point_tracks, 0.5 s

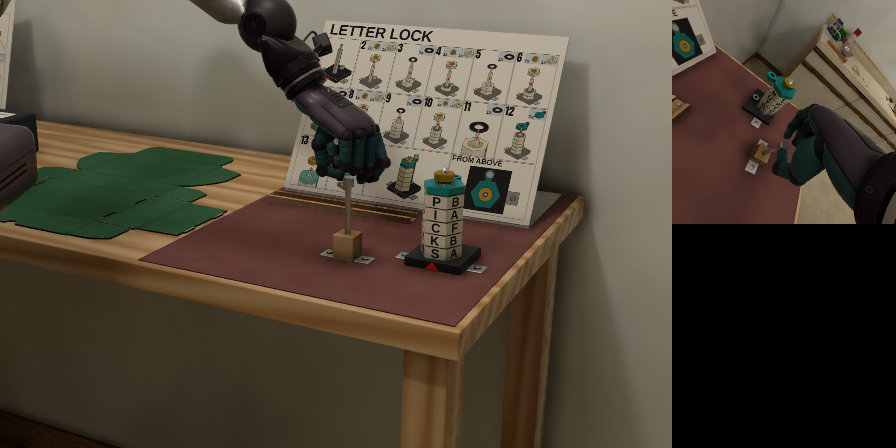R 18 -52 1277, 0 95 32, 89 15 -43, 8, tips 17 30 106, 18 63 108, 6 43 75, -10 40 66, -21 39 59. Base. Camera 465, 1 -95 -32
0: (349.2, 94.6, 1.238)
1: (339.1, 182.7, 1.283)
2: (358.0, 185.5, 1.271)
3: (0.017, 0.030, 0.106)
4: (0.018, 0.063, 0.108)
5: (0.006, 0.043, 0.075)
6: (-0.010, 0.040, 0.066)
7: (-0.021, 0.039, 0.059)
base: (0.000, 0.000, 0.000)

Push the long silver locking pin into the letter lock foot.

0: (349.2, 95.0, 1.238)
1: (341.4, 183.4, 1.281)
2: (355.7, 185.5, 1.272)
3: (0.017, 0.035, 0.105)
4: (0.019, 0.056, 0.106)
5: (0.006, 0.044, 0.074)
6: (-0.010, 0.040, 0.065)
